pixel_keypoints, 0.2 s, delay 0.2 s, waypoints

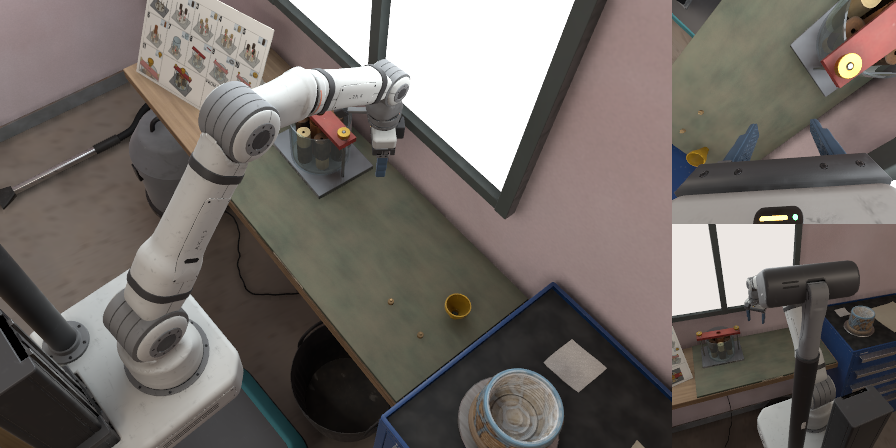R 95 -148 1379, -1 54 84, -3 -84 54, 74. Base. Camera 1285, 0 -55 -84

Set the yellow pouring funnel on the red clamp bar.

R580417471575495472572442474 B500500500
